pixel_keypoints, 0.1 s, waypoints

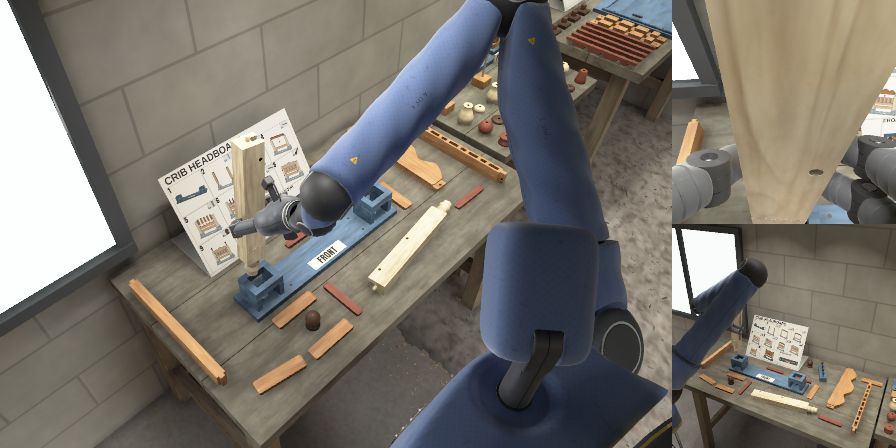R -182 -15 1193, -56 0 83, 75 -41 51, 46, tips 0 -33 176, 15 35 178, -15 35 177. Base. Camera 1889, 1 -68 -74

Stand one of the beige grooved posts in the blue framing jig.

R444488502409499505426482497t500526491i500478494m500478494 B500500500
